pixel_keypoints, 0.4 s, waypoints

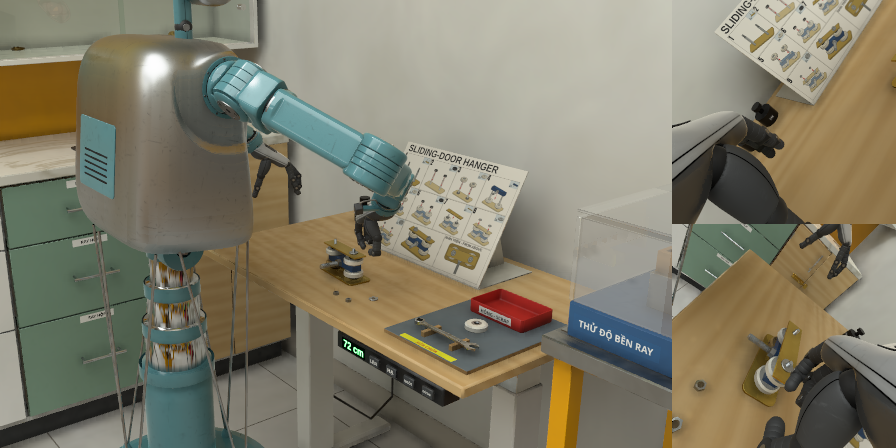R 74 68 1930, 0 95 30, -36 -28 89, 19, tips 17 23 106, 17 71 108, 6 44 74. L -161 -87 2255, 0 95 31, -96 9 -27, 96, tips 15 12 123, 21 -106 124, 4 -106 125. Base. Camera 749, 0 -95 -31

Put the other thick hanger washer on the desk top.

R518454537521531536514523538i500500500m500500500 L439386500 B500500500
